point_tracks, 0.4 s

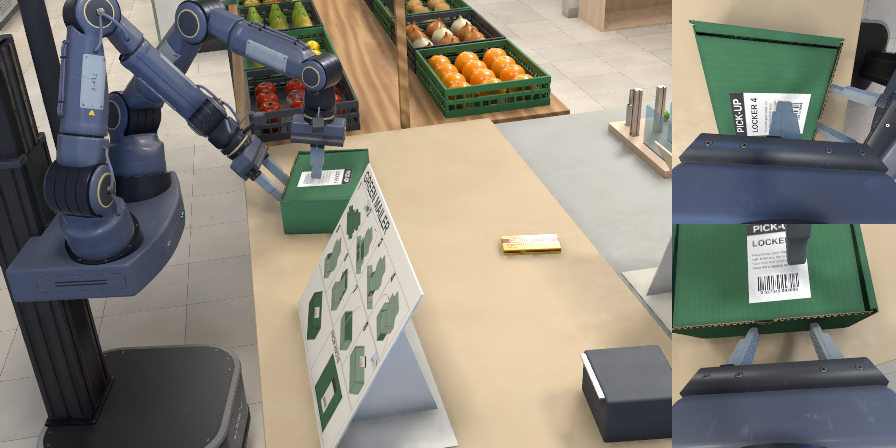R -120 -82 1874, 70 66 28, -11 48 -87, 70. L -42 -112 1824, -5 87 49, -99 -9 6, 0. Base. Camera 859, -9 -88 -47
0: (241.0, 148.6, 1.841)
1: (284.0, 176.9, 1.914)
2: (277.5, 194.8, 1.835)
10: (317.9, 118.8, 1.766)
11: (311.0, 170.5, 1.825)
12: (320.2, 171.3, 1.824)
base: (0.000, 0.000, 0.000)

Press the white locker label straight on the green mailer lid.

0: (241.1, 148.7, 1.842)
1: (284.2, 176.9, 1.914)
2: (277.6, 194.8, 1.836)
10: (345.7, 122.0, 1.763)
11: (337.8, 173.7, 1.821)
12: (347.1, 174.6, 1.820)
